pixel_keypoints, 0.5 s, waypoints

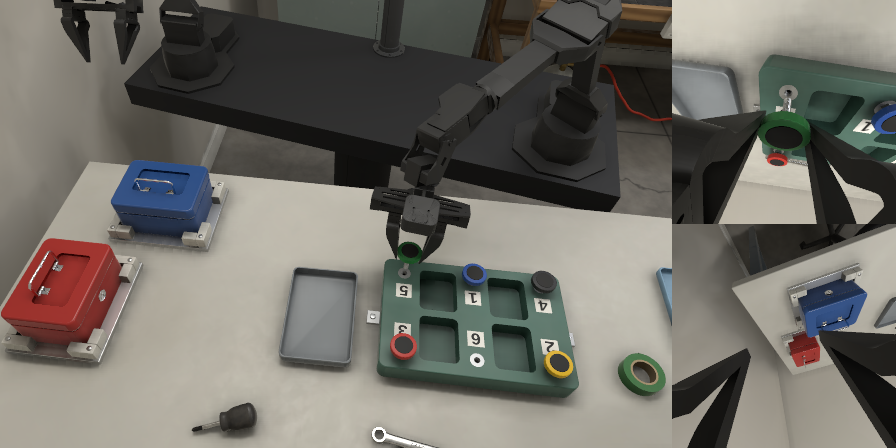R -424 -306 891, -5 95 31, 99 9 -12, 66. L 119 51 800, -11 86 49, 97 20 -13, 36. Camera 748, 2 -62 -78

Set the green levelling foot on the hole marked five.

R262145500247247500291251500 L585452503584553504557546503
